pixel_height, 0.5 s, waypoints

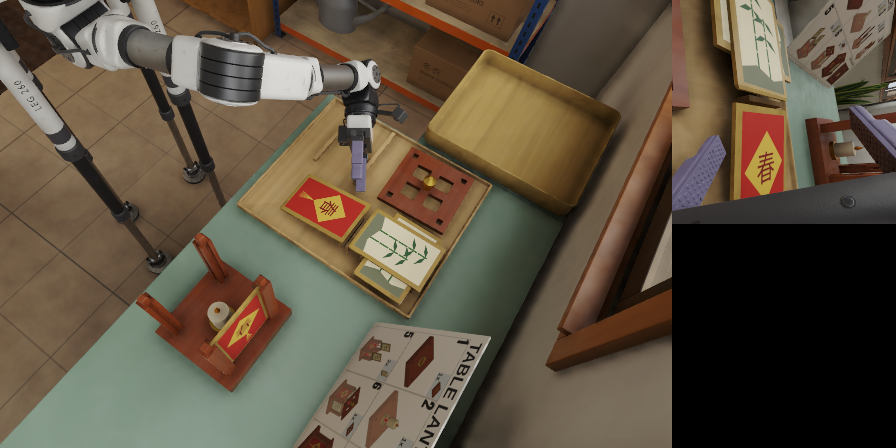R 78 787 498, -2 33 -94, -15 -93 -33, 110. Base. Camera 875, 4 89 45, 100 -4 0

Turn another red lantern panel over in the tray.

R356197071500500500500 B500499500
